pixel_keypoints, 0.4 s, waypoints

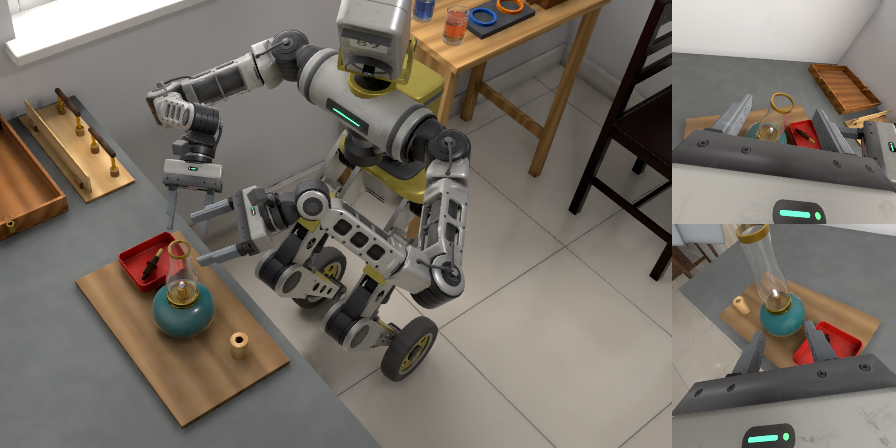R -286 2 1676, -11 98 -14, -99 -11 -1, 55. L -237 25 1537, -94 33 10, -21 -79 58, 85. Base. Camera 2197, 9 -67 -74

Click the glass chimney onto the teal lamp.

R360410500 L467466495399463496409537494 B500500500
